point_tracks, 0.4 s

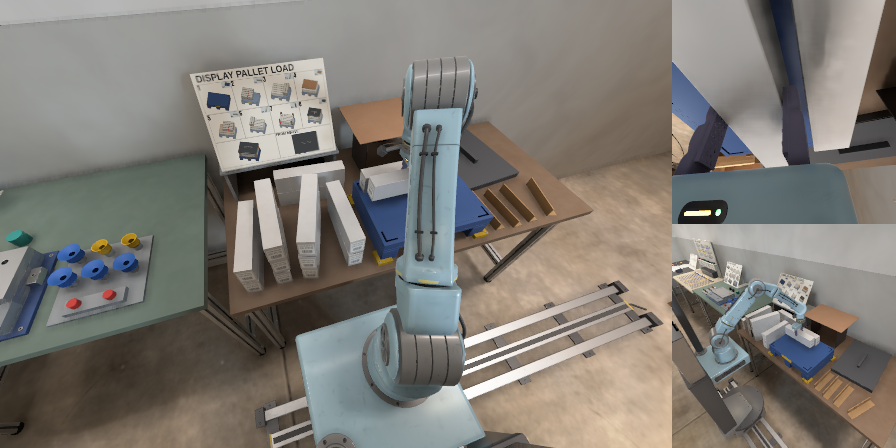R 233 -183 861, 0 58 81, -29 -78 56, 48. Base. Camera 771, 0 -60 -80
0: (412.5, 138.9, 0.763)
1: (408.3, 175.9, 0.842)
2: (399.4, 162.6, 0.880)
base: (0.000, 0.000, 0.000)

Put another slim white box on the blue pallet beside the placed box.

0: (410.4, 144.1, 0.781)
1: (405.8, 179.0, 0.861)
2: (398.4, 167.7, 0.895)
